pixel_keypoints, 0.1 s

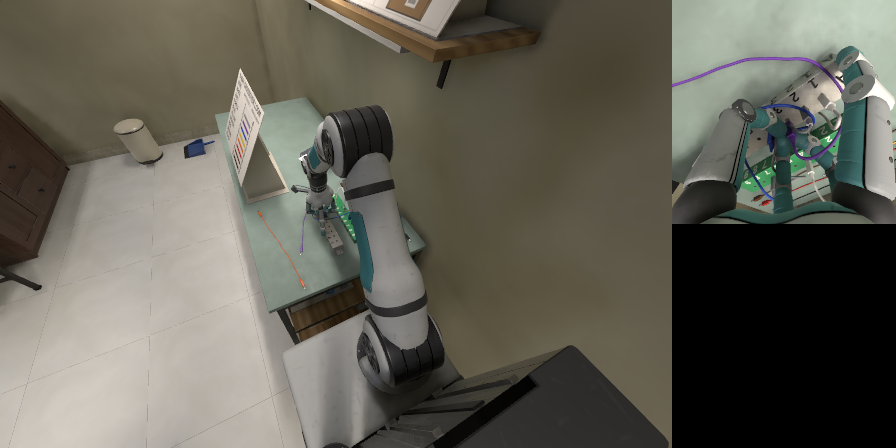R -55 -46 989, 5 58 82, 93 -33 18, 3, tips 0 -9 130, 89 -29 145, 5 12 133, -4 4 127, -96 -32 143. Base. Head -25 51. Camera 780, 0 -63 -78

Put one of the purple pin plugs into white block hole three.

R483454505485484505487483503t500506495i500500500m497490493r502499499l496499497 B500500500
